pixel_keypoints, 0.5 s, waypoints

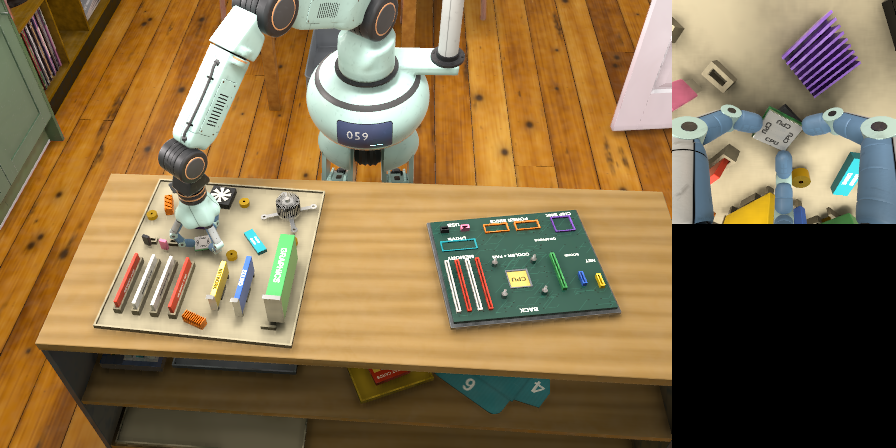R -295 42 1549, 5 67 74, 98 -17 9, 41, tips 0 -32 134, 24 14 133, -23 13 132. Base. Camera 1176, -4 -67 -74

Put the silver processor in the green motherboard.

R358460486359517488379513487t500507498i490494494m509496496
